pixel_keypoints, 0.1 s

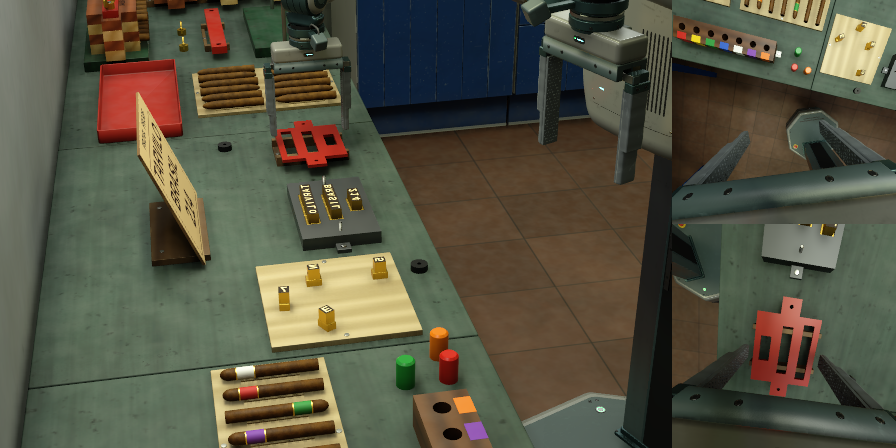R -51 -190 2157, 2 88 47, -99 10 -14, 128. L 310 -89 1393, 3 88 48, -51 -40 76, 128. Base. Camera 921, -3 -88 -48

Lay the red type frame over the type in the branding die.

R470268500511350500433361500 L754256500707362500788424500 B500500500
